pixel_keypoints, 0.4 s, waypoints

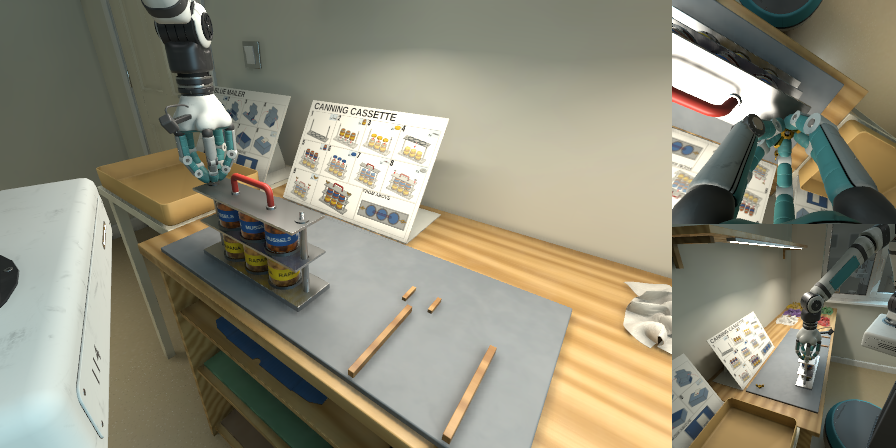R -244 -100 676, 1 88 48, -44 -43 79, 17, tips 0 -10 146, 13 -4 148, 12 17 148, -10 16 148, -12 -2 147. Base. Camera 1252, -1 -88 -48

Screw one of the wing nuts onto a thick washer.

R364324498377423494373413501t500495500i505499500m502503500r498503499l496498500 B500500500
